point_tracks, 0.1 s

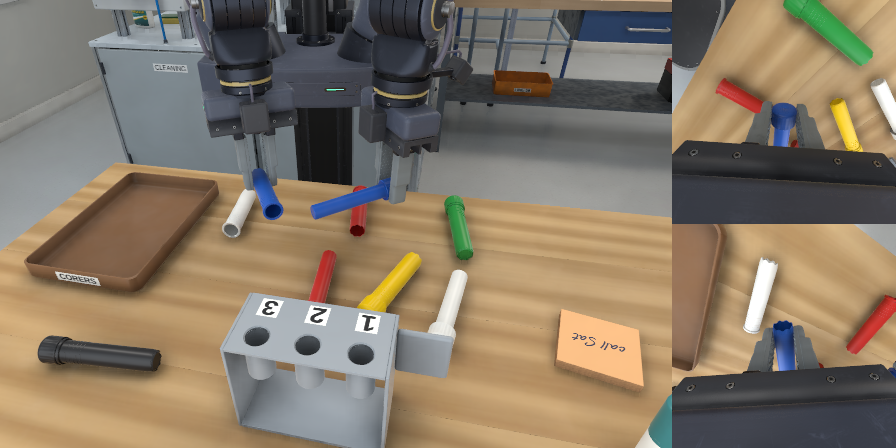R -105 -63 637, 5 87 50, 94 -20 26, 21. L 72 -49 614, -2 82 58, 41 53 -74, 26. Camera 389, -2 -82 -58
0: (246.3, 88.9, 0.577)
1: (244.0, 179.6, 0.631)
2: (273.7, 174.3, 0.642)
10: (398.3, 98.4, 0.545)
11: (398.4, 194.7, 0.596)
12: (381.1, 178.2, 0.631)

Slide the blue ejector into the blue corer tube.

0: (242.7, 79.3, 0.611)
1: (251.5, 165.1, 0.667)
2: (263.7, 161.1, 0.677)
10: (391.9, 107.9, 0.523)
11: (383.8, 201.2, 0.586)
12: (381.5, 192.5, 0.603)
